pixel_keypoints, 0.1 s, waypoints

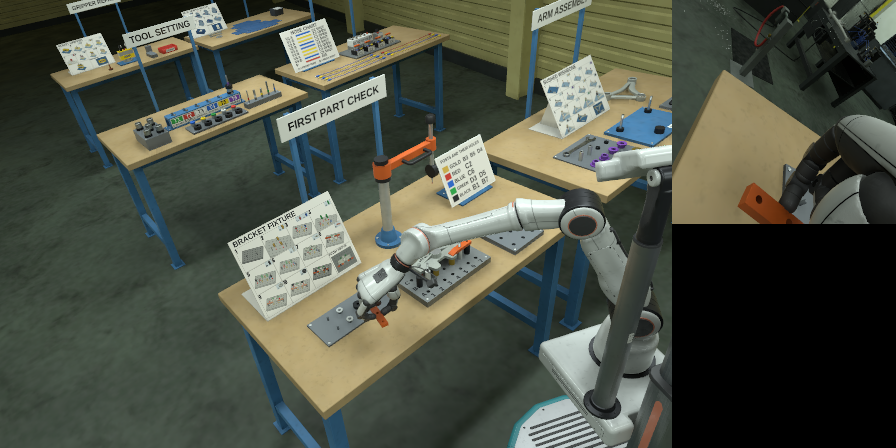R 126 283 1520, 4 72 69, -93 27 -23, 6, tips 24 45 154, 26 83 157, 9 64 89, -14 61 80, -31 59 72. Base. Camera 1211, -14 -81 -57

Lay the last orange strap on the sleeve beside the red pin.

R541599500542635499537638501t501515494i501486493m500500500r500500500l501500500 B507482500
